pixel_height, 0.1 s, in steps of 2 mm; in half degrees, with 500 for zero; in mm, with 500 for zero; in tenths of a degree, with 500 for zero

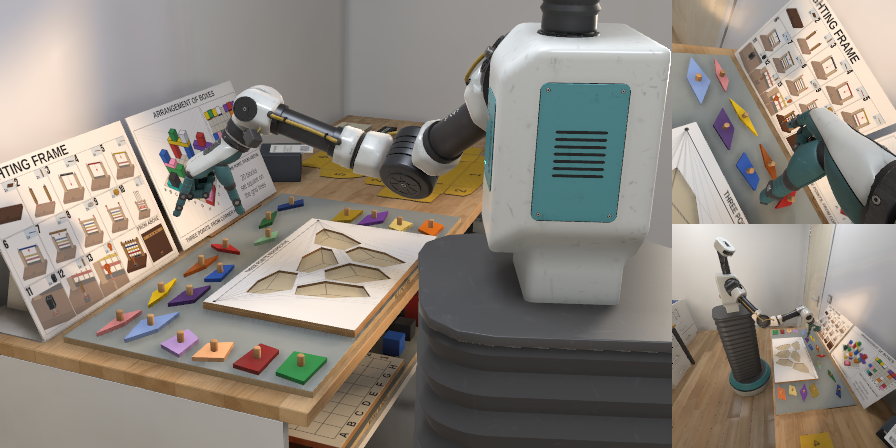R -239 553 1585, -1 100 8, -99 0 -11, 72, tips 15 -12 123, 15 106 124, 6 44 75, -10 40 66, -21 39 60. Base. Camera 1567, 0 34 94, 100 0 0

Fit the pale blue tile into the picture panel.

R203215503494501499499t500500500i500500500m500499501r500500500l500500500 B500500500
